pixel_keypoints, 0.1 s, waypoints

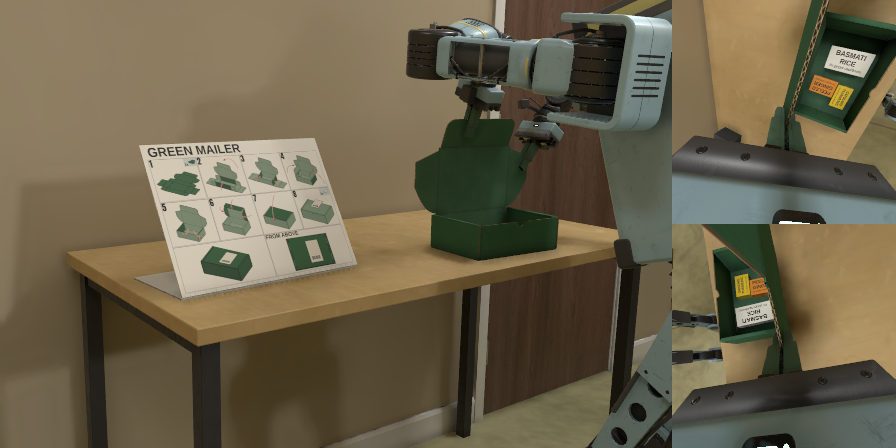R 477 -151 1913, -51 85 -17, -56 -17 81, 2. L 315 -220 1777, -20 87 45, 51 48 -71, 2. Base. Camera 379, 1 -98 -18

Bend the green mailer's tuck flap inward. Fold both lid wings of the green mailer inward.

R704354500685412501681410498 L667333470635376497633369490 B501500500
